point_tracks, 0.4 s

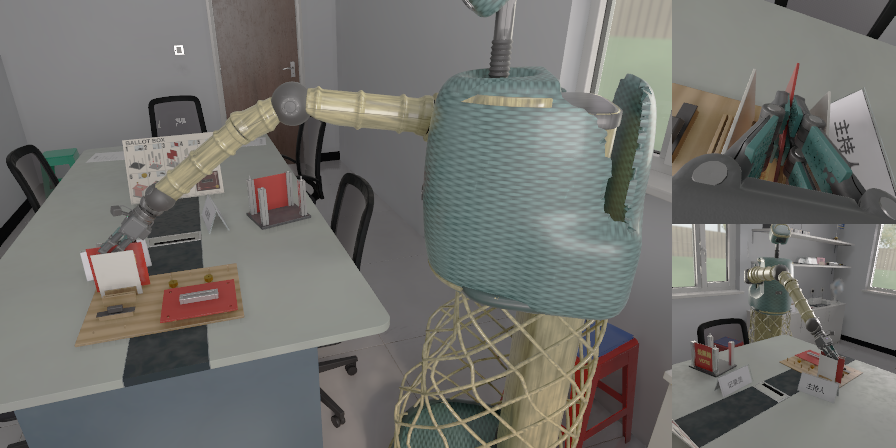R -680 81 1409, -71 70 10, -26 -39 89, 2. Base. Camera 780, -3 -91 -41
0: (134.9, 222.1, 1.397)
1: (107.8, 251.7, 1.400)
2: (109.0, 248.5, 1.419)
base: (0.000, 0.000, 0.000)

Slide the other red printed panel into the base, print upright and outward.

0: (130.2, 196.7, 1.366)
1: (102.6, 226.9, 1.370)
2: (103.9, 224.3, 1.388)
